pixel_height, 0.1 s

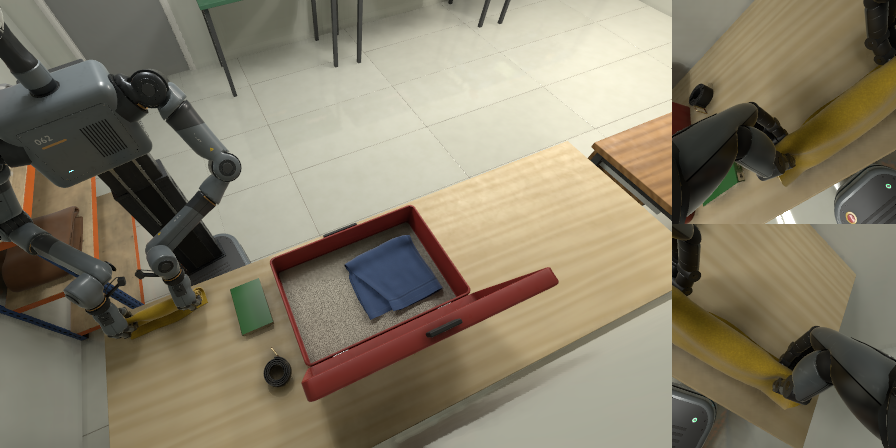R -739 1111 322, -13 95 29, 38 32 -87, 11, tips 17 33 124, 25 59 124, 6 61 123, -14 59 121. L -562 1115 403, -12 95 30, -38 -32 87, 11, tips 17 -33 123, 25 -61 124, 6 -61 124, -13 -56 121. Base. Camera 1172, -3 85 53, 100 4 0

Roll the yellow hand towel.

R131323057510500505489t504534484i499482493m500492497r500497500 L189300054510500505489t504467485i498519492m500510496r500502500 B500500500
